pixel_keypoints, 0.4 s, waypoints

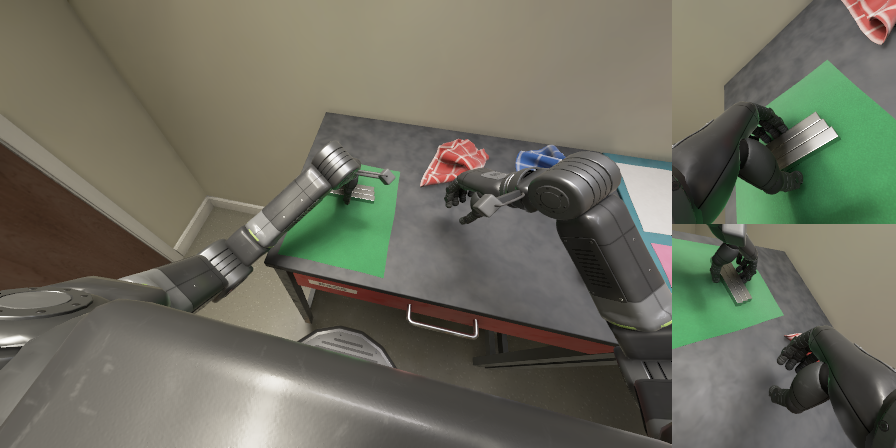R 265 -29 549, 1 52 85, -30 -81 50, 31, tips 15 24 124, 21 70 126, 4 70 126, -13 71 122, -28 72 109. L 39 -94 700, 1 52 85, -23 83 -50, 57, tips 15 -11 125, 21 -83 125, 4 -83 125, -13 -83 122, -27 -87 109. Base. Head 14 58. Camera 1409, 0 -52 -86

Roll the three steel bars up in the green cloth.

R641419521624491514609461519t500497500i500503500m500503500r500503500l500503500 L515391475510456482516428476t500499500i500503500m500501500r500502500l500503500 B500500500
